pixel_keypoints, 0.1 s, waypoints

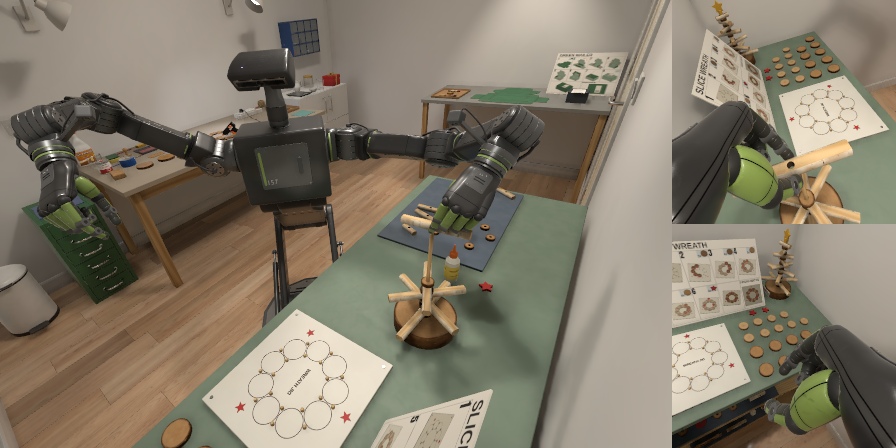R -431 4 601, 51 71 49, 8 53 -84, 18, tips 15 23 124, 15 70 125, 6 43 75, -10 40 66, -21 39 60. L 198 4 630, -28 67 69, 55 -48 69, 10, tips 15 -25 124, 17 -55 126, 7 -44 67, -10 -41 60, -22 -40 54. Base. Camera 671, -9 -83 -55

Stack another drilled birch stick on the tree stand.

R212428500277495496268509504t500500500i500500500m500500499r500500500l500500500 L629435508597499502594506514t501494499i501506498r500500500l500499499 B500500499
